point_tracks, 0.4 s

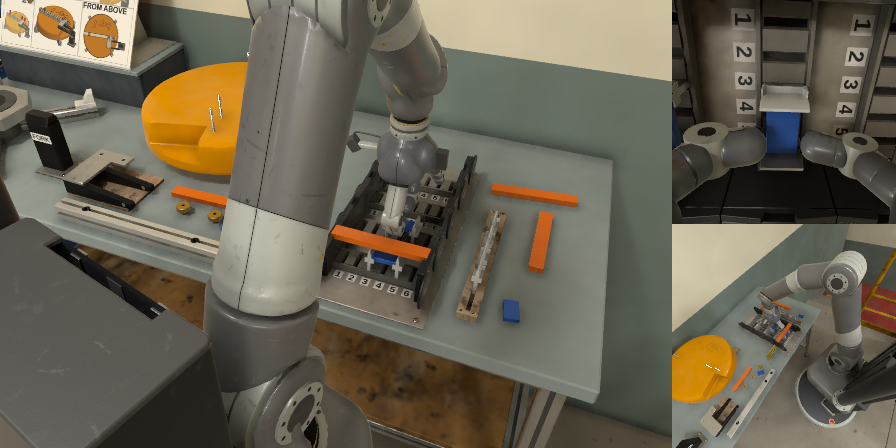R 118 -10 994, 3 77 64, 39 -60 70, 22, tips 0 -24 158, 30 124 158, 0 21 160, -30 124 158. Base. Camera 672, 0 -78 -63
0: (406.0, 159.8, 0.917)
1: (398.6, 224.5, 0.979)
2: (405.9, 210.3, 1.009)
3: (0.000, -0.024, 0.158)
4: (0.030, 0.124, 0.158)
5: (0.000, 0.021, 0.160)
6: (-0.030, 0.124, 0.158)
base: (0.000, 0.000, 0.000)

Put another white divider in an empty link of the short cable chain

0: (409.1, 131.0, 0.884)
1: (401.3, 200.0, 0.946)
2: (408.8, 185.9, 0.976)
5: (0.000, 0.022, 0.160)
